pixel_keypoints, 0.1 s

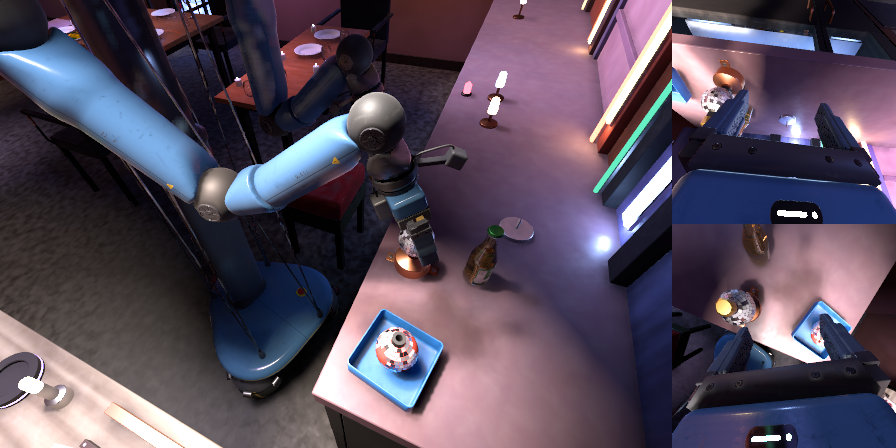R 138 21 563, 39 67 64, 18 62 -76, 94. L 125 -177 790, 39 75 54, 50 -66 56, 94. Base. Camera 659, -5 -67 -74

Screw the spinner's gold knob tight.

done
